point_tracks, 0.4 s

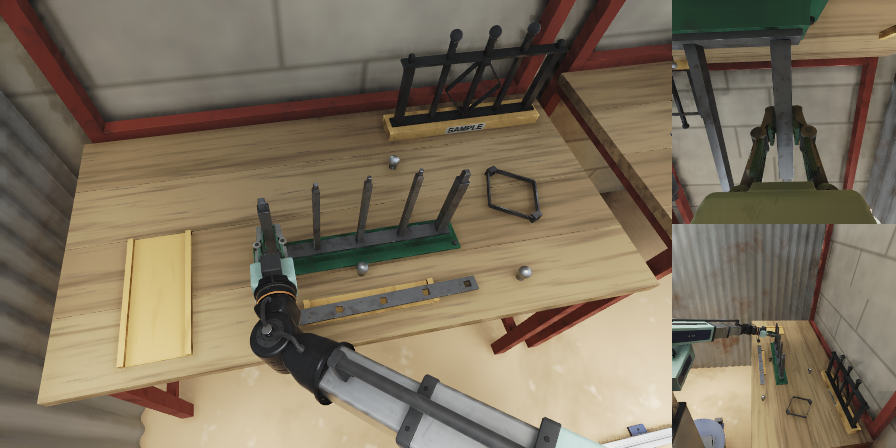R -125 21 734, -20 -68 71, -98 15 -12, 19. Base. Camera 761, 3 -52 -85
0: (273.8, 284.4, 0.649)
1: (278.9, 232.4, 0.737)
2: (257.8, 235.7, 0.732)
base: (0.000, 0.000, 0.000)

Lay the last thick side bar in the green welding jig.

0: (273.9, 284.5, 0.649)
1: (285.3, 231.4, 0.738)
2: (251.4, 236.8, 0.730)
